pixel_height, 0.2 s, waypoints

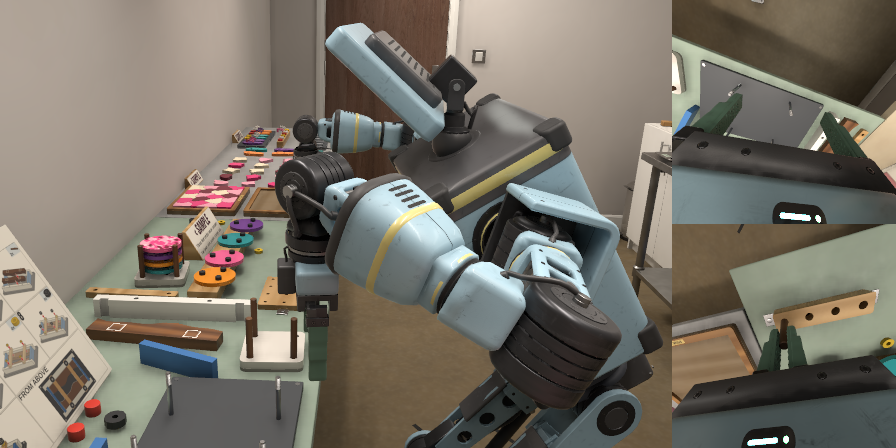R -76 523 1753, 1 100 0, -5 0 -100, 11. L -21 402 719, 0 100 0, 10 0 -100, 110. Base. Camera 604, 0 32 95, 100 -2 0

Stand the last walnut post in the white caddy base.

R305189127500500500489 L314344202501500500500 B501501500
